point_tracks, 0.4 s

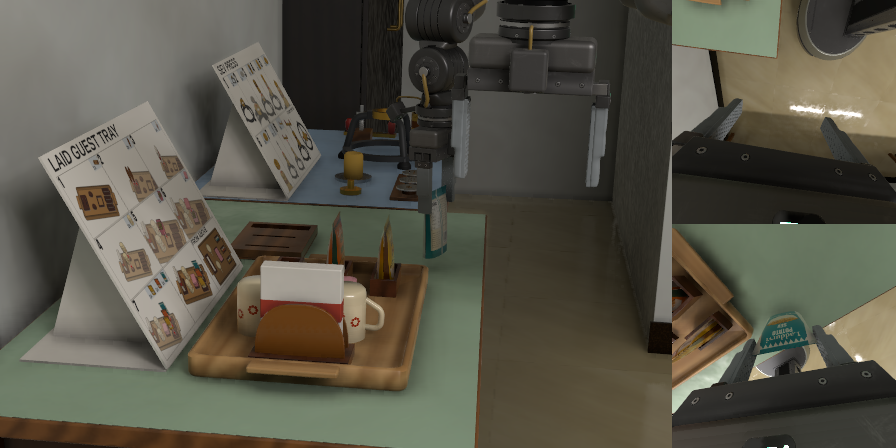R 160 -38 1748, 1 96 27, 49 -24 84, 77. L 177 -52 1024, -1 96 26, 97 8 -24, 110. Base. Camera 546, 2 -96 -27
0: (436.9, 124.1, 1.716)
1: (422.6, 205.6, 1.707)
2: (448.1, 192.2, 1.788)
10: (532.8, 36.9, 0.993)
11: (596.5, 171.8, 1.009)
12: (455.4, 162.5, 1.040)
base: (0.000, 0.000, 0.000)

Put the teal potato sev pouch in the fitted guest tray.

0: (414.3, 118.5, 1.730)
1: (393.8, 197.6, 1.731)
2: (433.5, 188.3, 1.790)
10: (533.3, 37.0, 0.992)
11: (597.0, 171.9, 1.009)
12: (455.9, 162.6, 1.039)
